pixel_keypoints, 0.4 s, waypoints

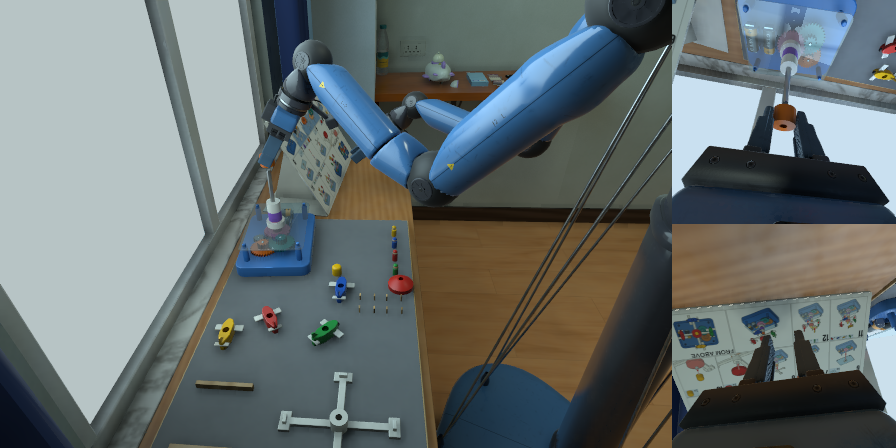R 61 -207 1271, -73 56 40, -3 56 -83, 30. L -146 -146 913, -46 71 53, -9 55 -83, 30. Base. Camera 1502, -4 -83 -55

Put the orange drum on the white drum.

R550357500 L455341514432413527434407499 B500500500
